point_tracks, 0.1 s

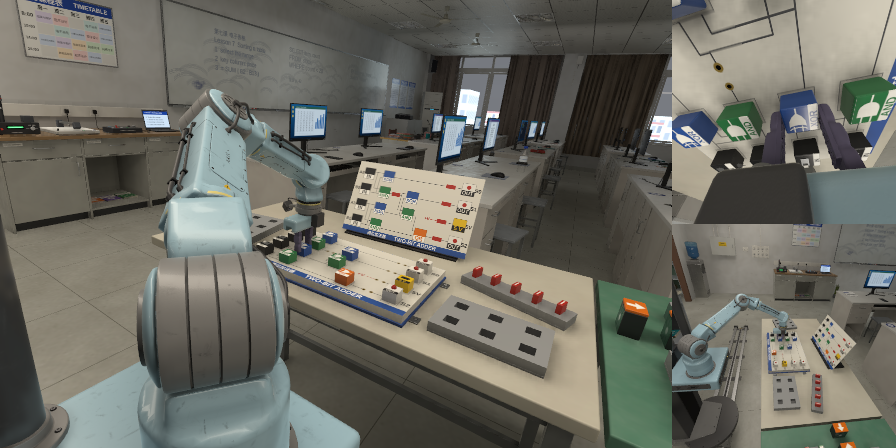R -79 53 986, -7 95 31, -56 22 -80, 33. Base. Camera 415, 7 -95 -31
0: (307.9, 200.0, 0.949)
1: (311.8, 240.0, 1.007)
2: (299.8, 245.1, 0.964)
base: (0.000, 0.000, 0.000)

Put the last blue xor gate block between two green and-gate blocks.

0: (308.0, 199.0, 0.948)
1: (313.2, 238.5, 1.011)
2: (298.3, 244.8, 0.958)
